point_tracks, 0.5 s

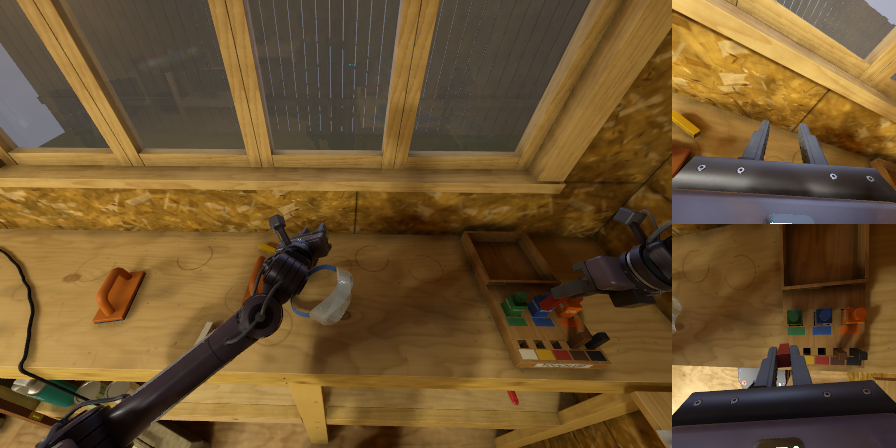R 439 131 503, -17 49 86, 98 10 14, 16. L -55 17 671, 18 -38 91, 92 -25 -28, 37. Base. Head 0 43. Camera 1646, 0 -73 -68
0: (637.1, 271.0, 0.400)
1: (556.5, 291.2, 0.501)
2: (572.6, 292.4, 0.506)
10: (299.4, 252.0, 0.561)
11: (323.8, 226.7, 0.662)
12: (303.5, 232.3, 0.679)
base: (0.000, 0.000, 0.000)
head: (-0.001, 0.751)

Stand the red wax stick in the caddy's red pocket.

0: (656.1, 292.8, 0.403)
1: (581.2, 310.7, 0.506)
2: (598.2, 311.2, 0.506)
10: (292.0, 238.8, 0.577)
11: (305.7, 222.3, 0.693)
12: (288.3, 233.0, 0.696)
